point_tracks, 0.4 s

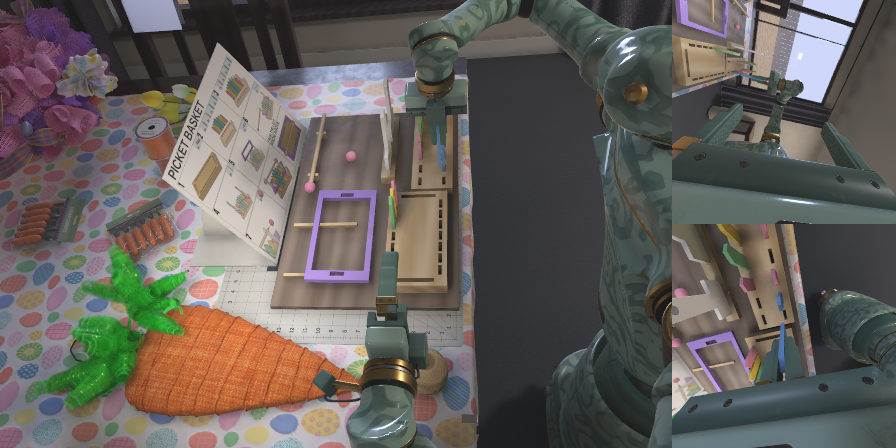R 200 -169 1247, 17 65 74, 98 -2 -20, 5. L 80 86 860, 12 -76 64, -18 -65 -74, 110. Base. Camera 1011, -16 -65 -74
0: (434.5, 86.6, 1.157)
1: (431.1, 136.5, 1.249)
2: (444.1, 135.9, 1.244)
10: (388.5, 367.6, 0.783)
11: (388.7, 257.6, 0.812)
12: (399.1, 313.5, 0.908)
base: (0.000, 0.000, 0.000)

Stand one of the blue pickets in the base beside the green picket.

0: (409.2, 105.0, 1.106)
1: (409.0, 155.5, 1.197)
2: (420.0, 155.1, 1.193)
10: (388.2, 368.1, 0.783)
11: (388.3, 258.0, 0.812)
12: (398.9, 313.9, 0.908)
